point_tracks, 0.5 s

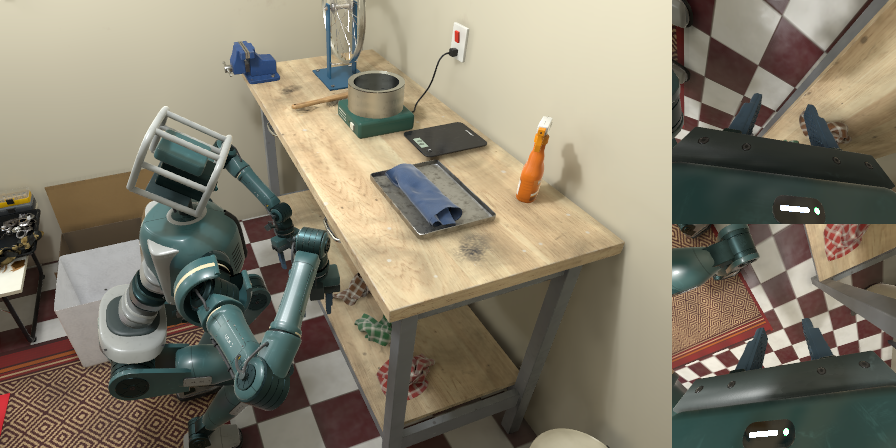R -48 204 1191, 1 79 61, 99 -11 12, 50. L -167 142 1882, 14 87 47, 77 -39 51, 60. Base. Camera 1647, -1 -79 -61
0: (313.1, 271.9, 1.118)
1: (300.3, 310.4, 1.187)
2: (329.2, 306.7, 1.196)
10: (284.8, 233.1, 1.826)
11: (299.2, 256.1, 1.902)
12: (282.0, 265.3, 1.862)
base: (0.000, 0.000, 0.000)

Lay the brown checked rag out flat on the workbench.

0: (313.1, 271.9, 1.118)
1: (300.3, 310.5, 1.187)
2: (329.2, 306.8, 1.196)
10: (308.2, 238.8, 1.822)
11: (321.8, 261.6, 1.898)
12: (305.1, 270.9, 1.858)
